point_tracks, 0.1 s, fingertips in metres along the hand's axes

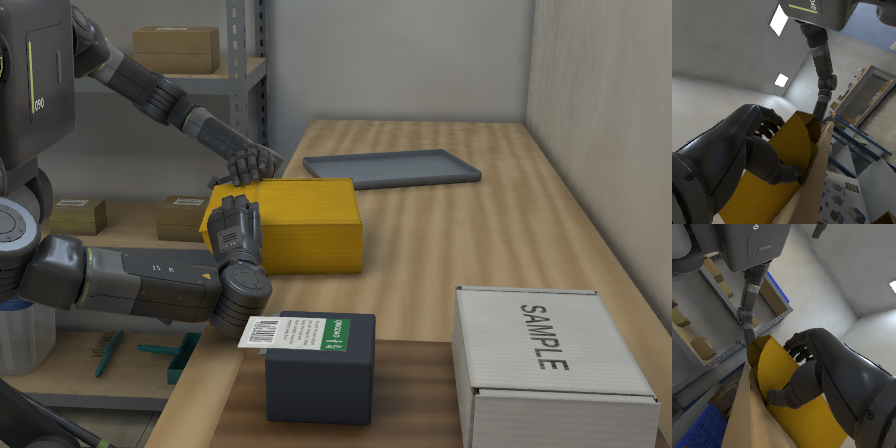R -149 27 1262, 12 11 99, -32 -94 14, 63, tips 15 8 124, 21 88 126, 4 85 126, -13 86 121, -27 88 109. L -159 -51 1492, 19 68 -71, 28 65 70, 63, tips 15 -8 124, 21 -88 126, 4 -85 125, -12 -85 122, -27 -88 109. Base. Camera 1302, 1 -95 -32
0: (217.7, 232.8, 1.143)
1: (246.1, 266.3, 1.256)
2: (229.6, 215.1, 1.268)
3 thumb: (0.015, 0.008, 0.124)
4 index: (0.021, 0.088, 0.126)
5 middle: (0.004, 0.085, 0.126)
6 ring: (-0.013, 0.086, 0.121)
7 little: (-0.027, 0.088, 0.109)
10: (240.1, 153.5, 1.577)
11: (255.2, 210.0, 1.521)
12: (238.9, 179.0, 1.463)
13 thumb: (0.015, -0.008, 0.124)
14 index: (0.021, -0.088, 0.126)
15 middle: (0.004, -0.085, 0.125)
16 ring: (-0.012, -0.085, 0.122)
17 little: (-0.027, -0.088, 0.109)
base: (0.000, 0.000, 0.000)

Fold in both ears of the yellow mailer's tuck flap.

0: (218.1, 232.8, 1.149)
1: (244.6, 261.9, 1.263)
2: (231.3, 220.1, 1.273)
3 thumb: (0.014, 0.009, 0.124)
4 index: (0.021, 0.082, 0.125)
10: (239.9, 154.4, 1.572)
11: (254.9, 210.9, 1.517)
12: (239.0, 181.2, 1.460)
13 thumb: (0.015, -0.010, 0.124)
14 index: (0.020, -0.083, 0.126)
17 little: (-0.027, -0.087, 0.109)
